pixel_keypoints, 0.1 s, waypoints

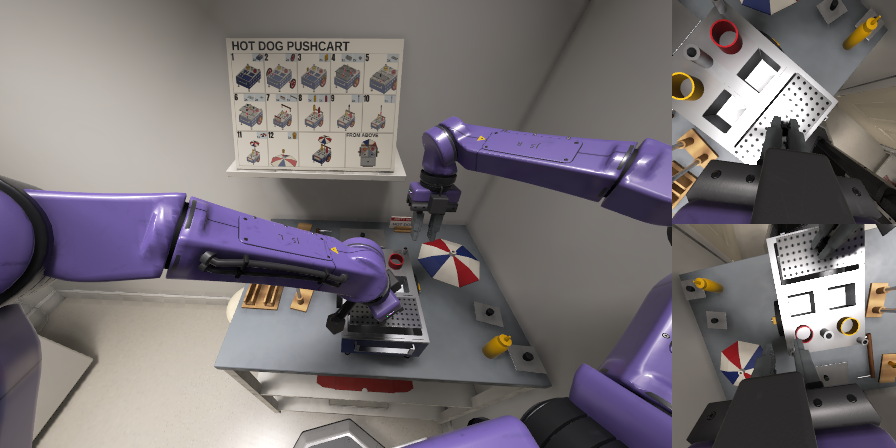R 209 24 537, -1 86 52, -100 -4 4, 29. L 108 179 490, 36 54 76, 45 61 -65, 11. Base. Head -12 43. Camera 656, 0 -73 -68

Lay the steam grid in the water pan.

R597444500 L534598515550630520545618505 B500500500 E498500
